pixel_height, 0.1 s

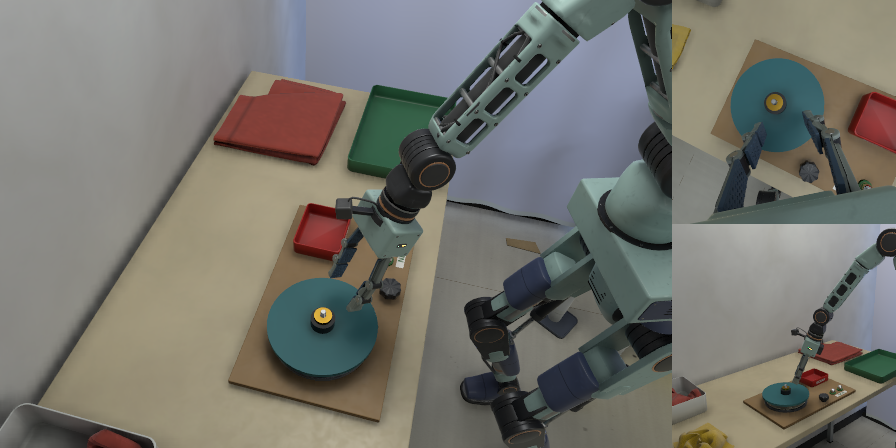R 58 763 534, -34 93 -12, -42 -3 91, 62. Base. Camera 900, 4 75 66, 100 -5 0

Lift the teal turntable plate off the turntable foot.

R331295133496515505500 B500500500
